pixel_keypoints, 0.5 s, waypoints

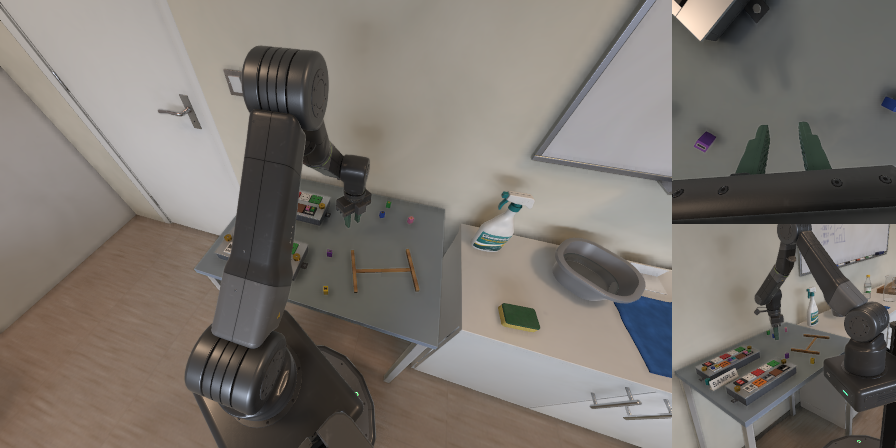R 58 -10 875, 0 65 76, 82 -44 37, 31. Base. Head -43 50. Camera 737, 0 -64 -76

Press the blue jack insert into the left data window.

R545440564535479563547474553 B500500500
